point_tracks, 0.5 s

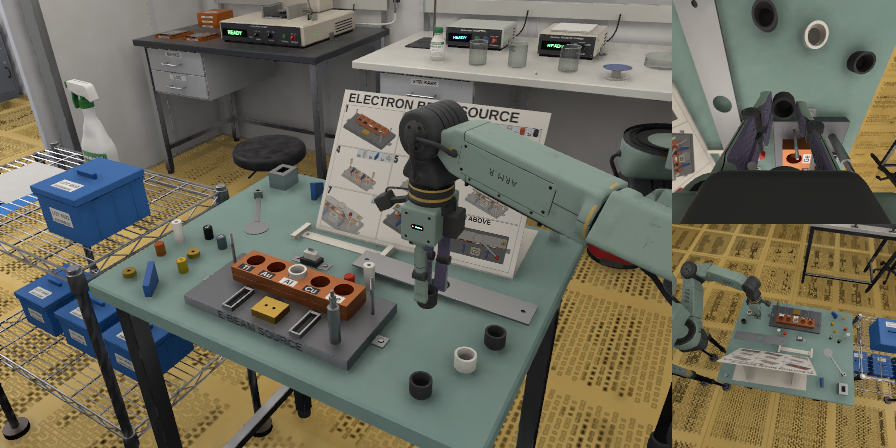R 139 91 851, 4 87 49, -54 43 -72, 30. Base. Camera 595, -5 -87 -49
0: (429.2, 213.6, 0.793)
1: (433.0, 274.8, 0.869)
2: (419.1, 291.6, 0.833)
base: (0.000, 0.000, 0.000)

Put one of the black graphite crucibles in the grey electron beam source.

0: (367.9, 173.6, 0.846)
1: (375.9, 235.6, 0.919)
2: (362.9, 247.7, 0.889)
